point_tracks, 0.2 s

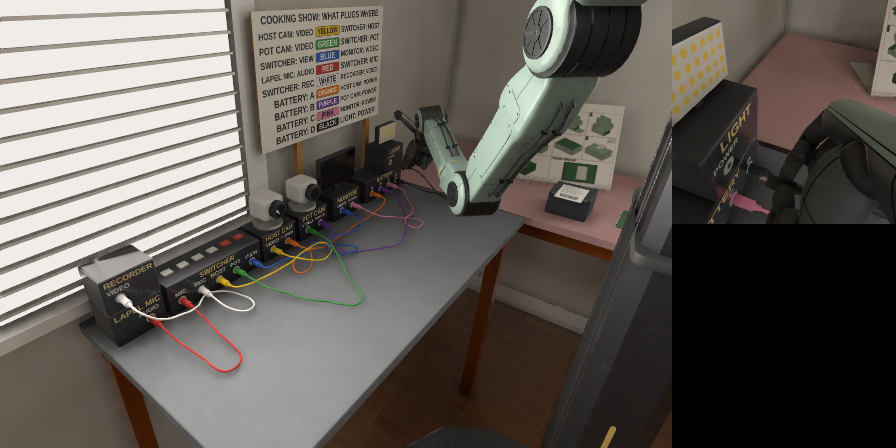R 235 -185 1441, -41 68 61, 63 -27 73, 0, tips 22 42 129, 24 67 131, 8 55 75, -14 52 67. Base. Camera 635, 1 -88 -48
0: (424.3, 139.3, 1.367)
1: (403.6, 168.4, 1.433)
2: (406.6, 167.3, 1.448)
3: (0.022, 0.042, 0.129)
4: (0.024, 0.067, 0.131)
5: (0.008, 0.055, 0.075)
6: (-0.014, 0.052, 0.067)
base: (0.000, 0.000, 0.000)

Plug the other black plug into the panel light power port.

0: (421.7, 138.5, 1.371)
1: (401.6, 167.8, 1.437)
2: (404.8, 166.8, 1.452)
3: (0.023, 0.053, 0.124)
4: (0.026, 0.056, 0.124)
5: (0.008, 0.054, 0.075)
